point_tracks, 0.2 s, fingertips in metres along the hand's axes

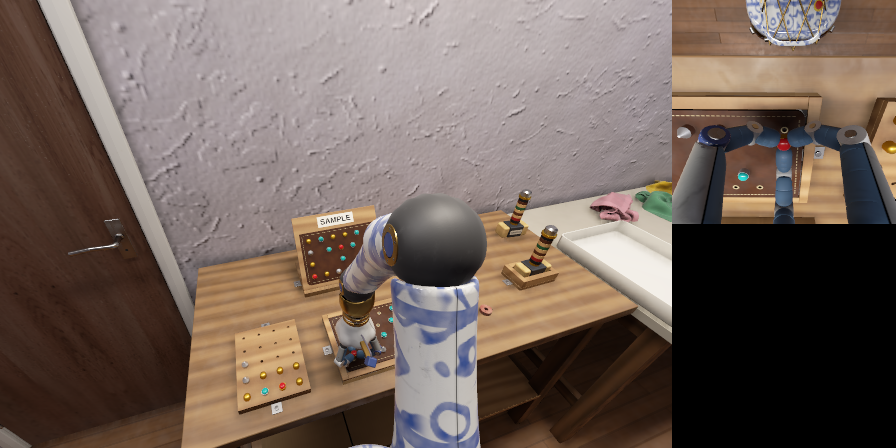R 45 326 742, 1 82 57, -98 -12 18, 11, tips 0 -13 131, 12 6 131, -12 7 131. Base. Camera 729, 0 -82 -57
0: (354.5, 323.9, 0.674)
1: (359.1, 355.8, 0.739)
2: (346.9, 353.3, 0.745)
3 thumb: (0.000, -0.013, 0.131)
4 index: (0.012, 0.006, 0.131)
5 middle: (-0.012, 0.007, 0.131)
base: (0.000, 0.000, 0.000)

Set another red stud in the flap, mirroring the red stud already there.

0: (353.8, 328.2, 0.683)
1: (356.3, 358.8, 0.749)
2: (348.5, 357.2, 0.753)
3 thumb: (0.000, -0.006, 0.126)
4 index: (0.001, 0.001, 0.123)
5 middle: (-0.001, 0.000, 0.123)
